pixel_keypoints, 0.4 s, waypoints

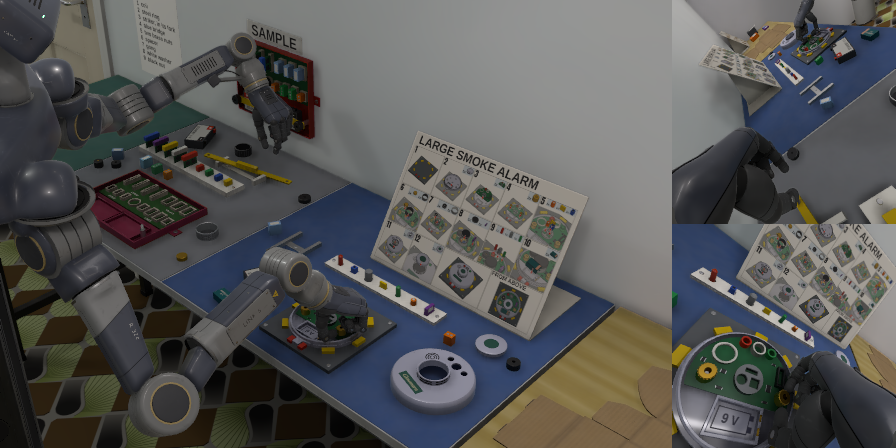R 12 208 1649, 4 84 54, 85 -32 43, 11, tips 17 29 106, 17 66 108, 6 44 73, -10 40 65, -22 40 58. L -155 -184 2099, 1 85 53, -70 -38 61, 12, tips 15 -28 124, 15 -65 125, 7 -44 74, -10 -40 66, -21 -39 59. Base. Camera 1070, -1 -85 -53

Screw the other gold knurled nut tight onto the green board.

R506588500505670500507657504t500500501i500499500m500500501r500500500l501500501 L433314500431381499437387501t500500500i499500500m500500499r500500500l500500500 B500500500
